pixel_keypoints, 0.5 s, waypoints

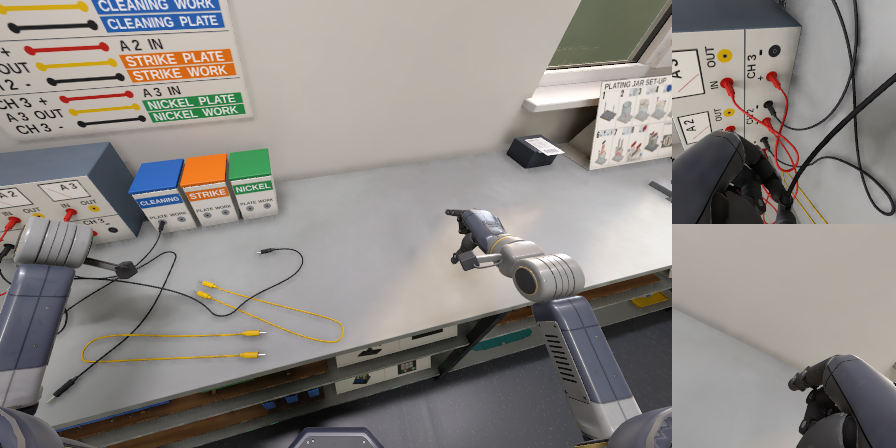R 277 26 634, -15 26 95, 0 -96 27, 72, tips 15 -12 123, 16 105 124, 6 44 74, -10 40 66, -21 39 60. L -574 120 515, -67 72 19, 38 55 -74, 1, tips 18 -35 106, 18 -58 108, 7 -44 67, -10 -42 59, -21 -41 54. Base. Head 0 46. Camera 581, 0 -70 -72

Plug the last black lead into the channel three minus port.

R650494501617541502613489499t500500500i500500500m500500501r500500501l500500500 L235525499203595503207586495t500498499i500502499m500500499r500500500l500500500 B500501500 E500500
